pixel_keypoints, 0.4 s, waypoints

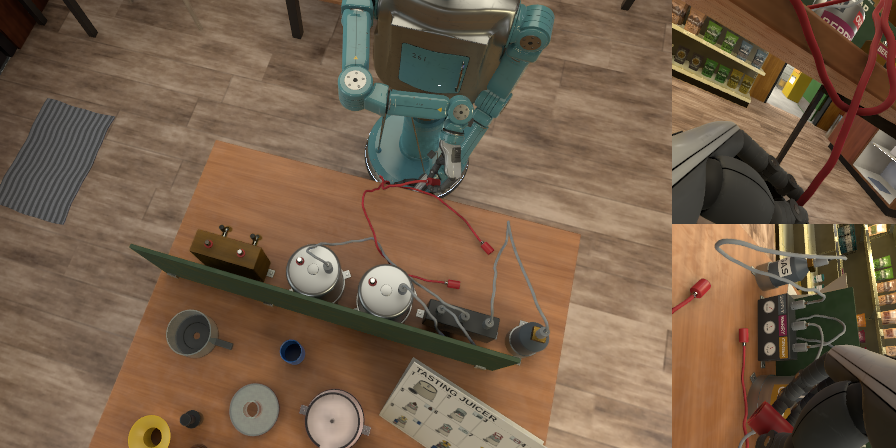R 276 -120 1516, -48 44 76, 31 89 -32, 17, tips 17 30 124, 20 63 125, 1 60 125. L 200 -123 1915, -92 -5 39, 18 -93 32, 0, tips 15 -35 125, 22 -52 126, 4 -48 126. Base. Camera 2409, -5 -32 -94

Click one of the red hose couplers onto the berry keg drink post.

R623402500594430499597440502t500551469i499467483m504478488 L600430469568419473566425471t509445463i494538475m503519488 B500500500
